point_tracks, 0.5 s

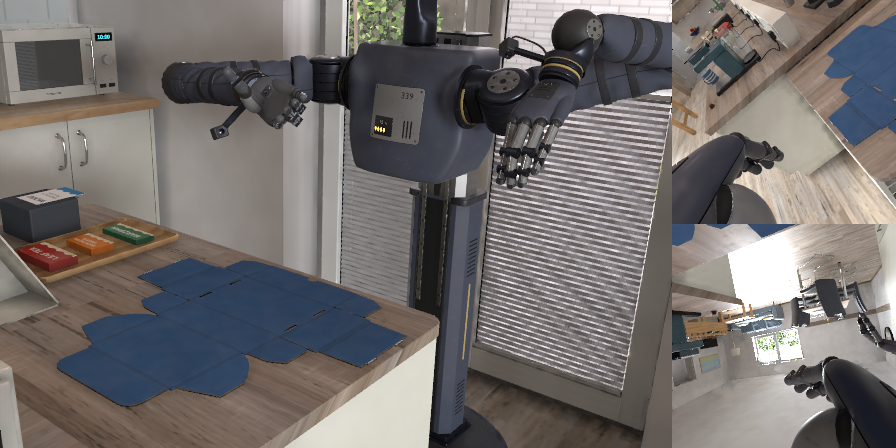R -125 -200 1092, -19 -13 -97, 75 62 -22, 96, tips 15 -12 123, 21 106 124, 4 106 125, -13 107 122, -28 104 102. L 280 -81 1054, -2 95 32, 64 -23 73, 96, tips 15 12 123, 21 -106 124, 4 -106 125, -13 -107 122, -28 -104 102. Base. Camera 1379, 2 -95 -32
0: (275.4, 115.3, 1.209)
1: (228.0, 72.4, 1.105)
2: (282.1, 115.9, 1.079)
3: (0.015, -0.012, 0.123)
4: (0.021, 0.106, 0.124)
5: (0.004, 0.106, 0.125)
6: (-0.013, 0.107, 0.122)
7: (-0.028, 0.104, 0.102)
10: (530.9, 88.5, 1.016)
11: (538.6, 162.7, 1.097)
12: (504.1, 176.4, 1.012)
13: (0.015, 0.012, 0.123)
14: (0.021, -0.106, 0.124)
15: (0.004, -0.106, 0.125)
16: (-0.013, -0.107, 0.122)
17: (-0.028, -0.104, 0.102)
base: (0.000, 0.000, 0.000)

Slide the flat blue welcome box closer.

0: (220.1, 116.6, 1.197)
1: (143.3, 139.7, 1.166)
2: (185.7, 156.5, 1.095)
10: (531.1, 88.6, 1.015)
11: (538.7, 162.8, 1.096)
12: (504.3, 176.5, 1.011)
base: (0.000, 0.000, -0.001)
